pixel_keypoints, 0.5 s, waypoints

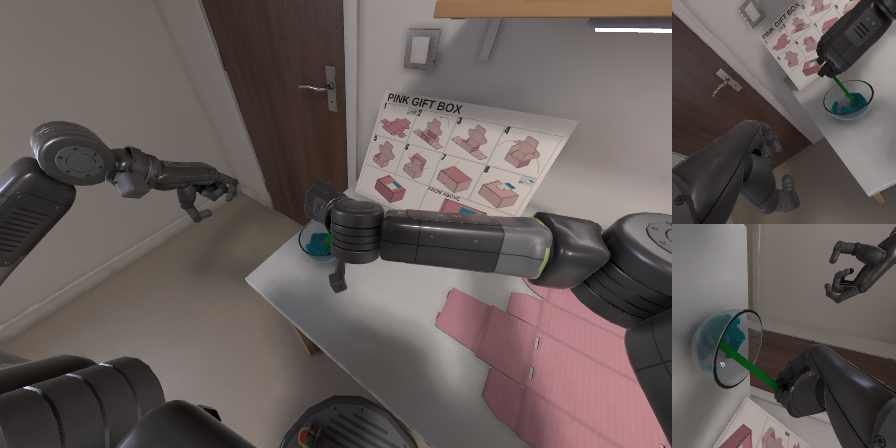R 1 -43 514, 37 -20 91, -91 -26 32, 0, tips 15 40 123, 22 51 125, 7 50 125, -10 43 56, -22 42 51. L -252 -33 490, 11 63 77, -62 65 -45, 22, tips 16 -21 107, 16 -73 108, 6 -44 74, -10 -40 66, -22 -39 59. Base. Head 24 38. Camera 1271, -6 -69 -73

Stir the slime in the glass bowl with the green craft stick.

R482467545510460534500457538t501526487i498487495m498486491r500500500l501499501 L351407502375487499394466504t500500500i500500500m500500499r500500499l500500500 B500501500 E500500
